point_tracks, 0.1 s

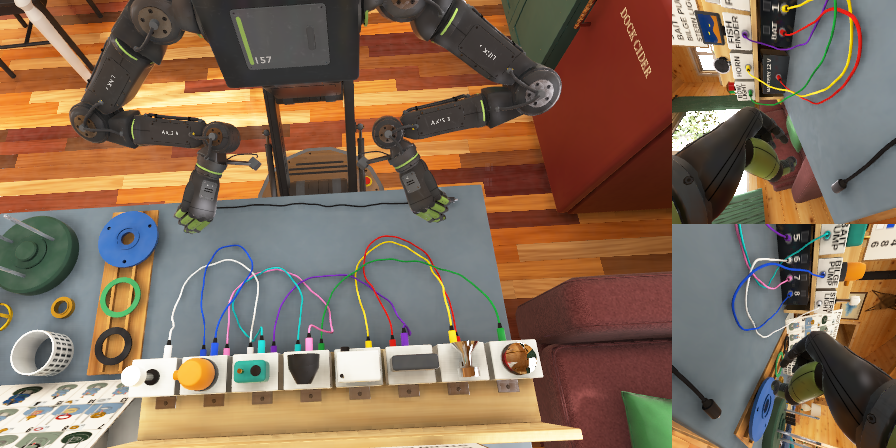R -348 -6 989, -68 44 58, 20 88 -42, 12, tips 15 28 124, 15 66 125, 7 43 74, -10 40 66, -22 39 60. L 241 -35 969, 75 31 58, 4 -90 43, 12, tips 15 -27 124, 16 -66 125, 6 -43 74, -10 -40 66, -21 -40 59. Base. Camera 988, -4 -37 -93
0: (213.1, 196.1, 0.919)
1: (186.4, 214.3, 0.995)
2: (187.1, 226.4, 0.982)
3: (0.015, 0.028, 0.124)
4: (0.015, 0.066, 0.125)
5: (0.007, 0.043, 0.074)
6: (-0.010, 0.040, 0.066)
7: (-0.022, 0.039, 0.060)
10: (405.5, 189.1, 0.900)
11: (439.2, 201.6, 0.976)
12: (440.1, 214.0, 0.963)
13: (0.015, -0.027, 0.124)
14: (0.016, -0.066, 0.125)
15: (0.006, -0.043, 0.074)
16: (-0.010, -0.040, 0.066)
17: (-0.021, -0.040, 0.059)
base: (0.000, 0.000, 0.000)

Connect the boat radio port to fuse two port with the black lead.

0: (217.2, 188.3, 0.945)
1: (191.1, 204.0, 1.025)
2: (190.9, 215.8, 1.011)
3: (0.015, 0.027, 0.124)
4: (0.015, 0.067, 0.125)
5: (0.006, 0.043, 0.075)
7: (-0.021, 0.039, 0.060)
10: (408.7, 183.1, 0.924)
11: (441.1, 194.4, 1.001)
12: (442.4, 206.8, 0.987)
